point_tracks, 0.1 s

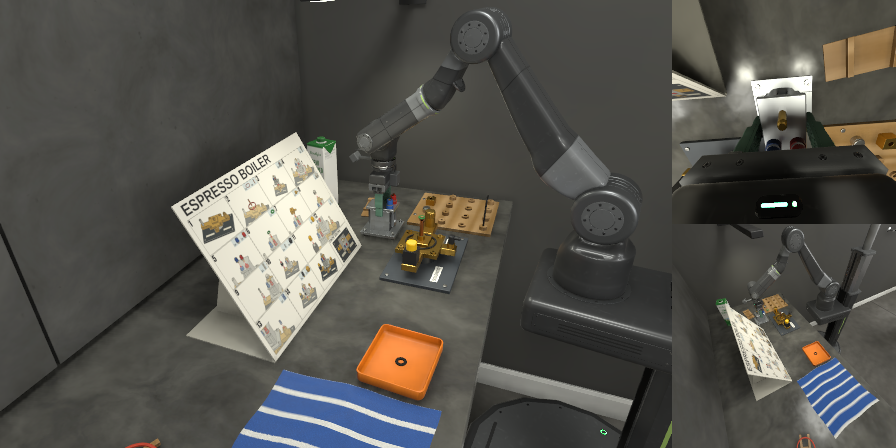R 136 -48 1339, 4 88 46, 39 -44 81, 58. Base. Camera 664, -4 -88 -46
0: (382.2, 167.6, 1.284)
1: (377.7, 212.1, 1.308)
2: (386.0, 201.1, 1.371)
base: (0.000, 0.000, 0.000)

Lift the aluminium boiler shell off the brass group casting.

0: (382.2, 170.3, 1.287)
1: (378.3, 213.9, 1.315)
2: (385.5, 204.2, 1.370)
